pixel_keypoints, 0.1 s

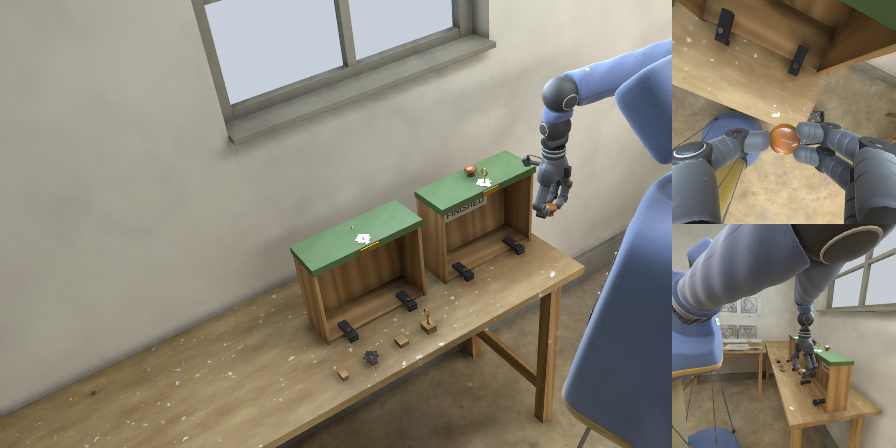R 606 -41 1767, 14 81 57, 65 -51 56, 26, tips 0 -27 158, 15 22 160, -15 22 160. Base. Camera 1268, -15 -81 -57

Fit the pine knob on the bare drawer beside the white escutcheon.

R714402485709462488714454484t500518491i500485493m500484492 B500500500
